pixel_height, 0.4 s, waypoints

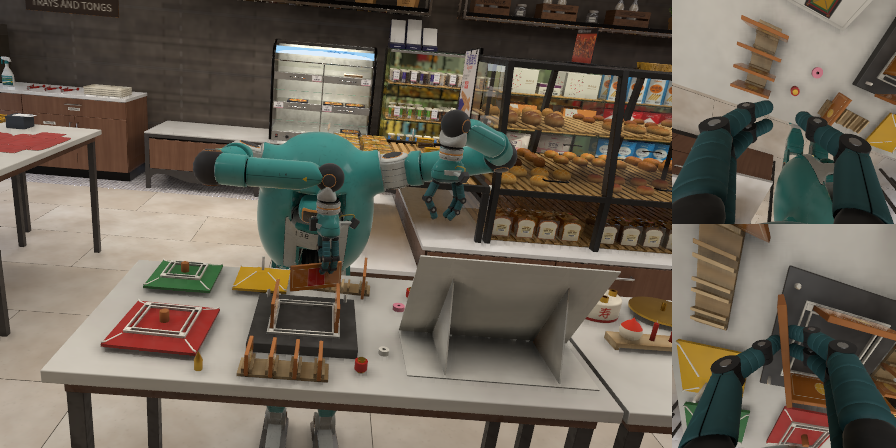R 18 561 1304, 3 100 -2, 32 -3 -95, 3, tips 0 -10 145, 12 10 147, -12 10 146. L 313 415 1379, 0 100 0, -95 0 -32, 24, tips 0 21 145, 12 -20 147, -12 -20 147. Base. Camera 678, 3 32 95, 100 -8 0

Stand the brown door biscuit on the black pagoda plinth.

R318274108498538499497t500513494i500490496m500490496 L441212263500500500501t500500500i500500500m500500500
